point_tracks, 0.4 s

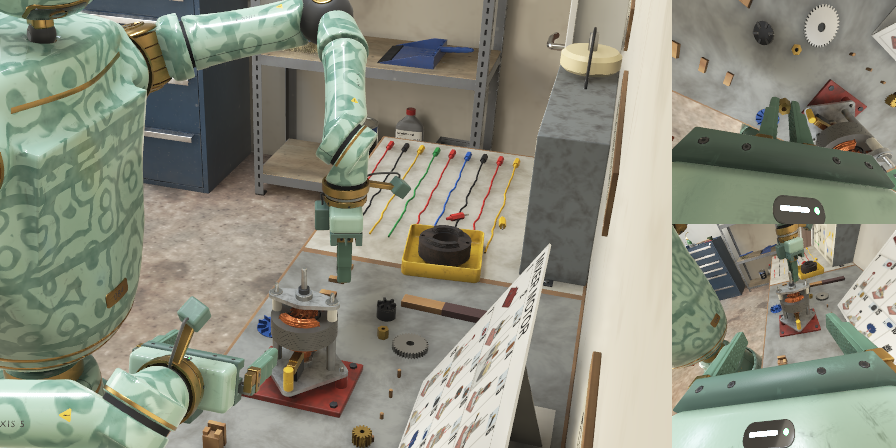R -133 145 1040, 26 -16 95, 96 15 -23, 110. L 12 71 1388, -2 89 46, 3 46 -89, 15. Base. Camera 823, 2 -89 -46
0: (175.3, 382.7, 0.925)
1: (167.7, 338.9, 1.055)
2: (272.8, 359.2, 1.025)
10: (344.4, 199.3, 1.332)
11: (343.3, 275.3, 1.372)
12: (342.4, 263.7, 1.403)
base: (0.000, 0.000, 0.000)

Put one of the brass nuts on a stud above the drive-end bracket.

0: (175.2, 382.7, 0.925)
1: (167.6, 338.9, 1.055)
2: (272.8, 359.2, 1.024)
10: (337.8, 186.7, 1.220)
11: (338.5, 267.1, 1.267)
12: (333.6, 260.4, 1.284)
